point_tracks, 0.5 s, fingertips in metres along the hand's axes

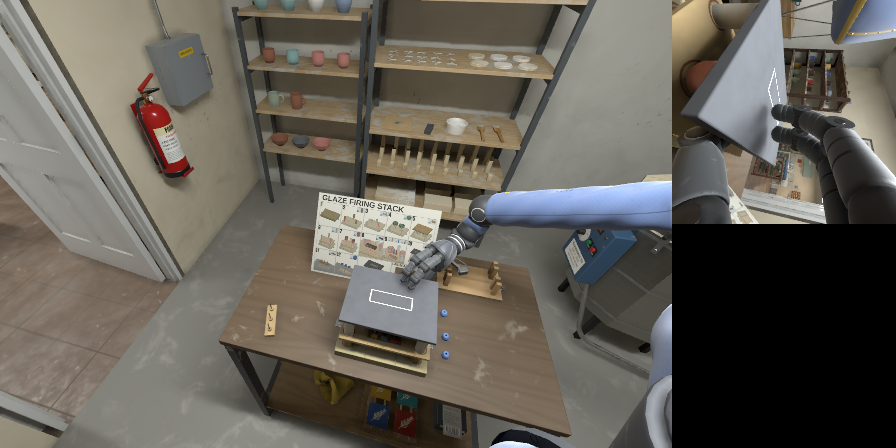R 201 162 837, -80 52 -30, -14 -66 -74, 27, tips 0 -55 181, 15 -6 166, -15 -5 165. Base. Camera 907, 0 -73 -68
0: (436.4, 257.2, 0.874)
1: (406.4, 285.1, 0.854)
2: (406.9, 276.6, 0.820)
3 thumb: (0.000, -0.055, 0.181)
4 index: (0.015, -0.006, 0.166)
5 middle: (-0.015, -0.005, 0.165)
base: (0.000, 0.000, 0.000)

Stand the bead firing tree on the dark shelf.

0: (443.6, 251.7, 0.884)
1: (414.1, 279.2, 0.865)
2: (415.0, 270.5, 0.830)
